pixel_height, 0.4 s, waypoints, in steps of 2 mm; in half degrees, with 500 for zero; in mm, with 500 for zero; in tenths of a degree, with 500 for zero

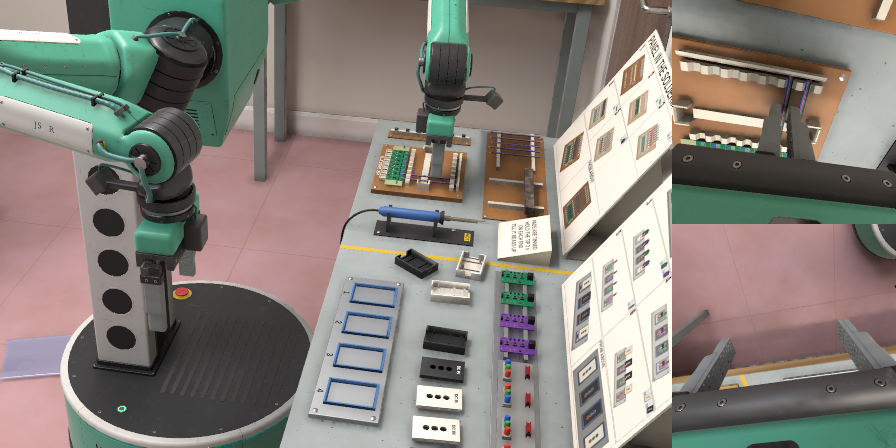R -183 693 961, 0 100 0, 16 0 99, 110. L 215 806 1534, 0 100 0, -16 0 -99, 7. Base. Camera 1621, 2 52 85, 100 -3 0

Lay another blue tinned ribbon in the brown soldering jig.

R172292464500500500500 L500143416500500500507 B500500500
